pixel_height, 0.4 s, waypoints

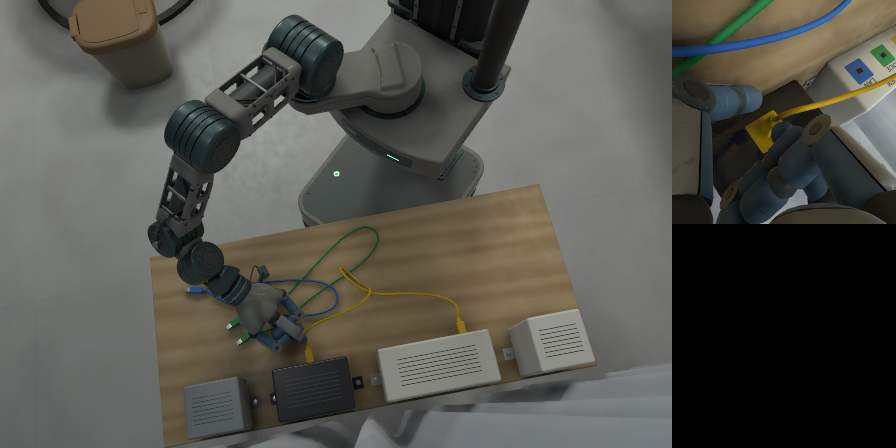R -125 1156 140, 70 52 -49, 44 -85 -28, 18, tips 0 -38 157, -24 0 96, 0 -2 148, 13 0 127. Base. Camera 1211, -5 95 32, 100 5 0

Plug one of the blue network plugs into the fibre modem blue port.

R285307123500500500498t500500500i500500502m500498499r501500499 B500500500
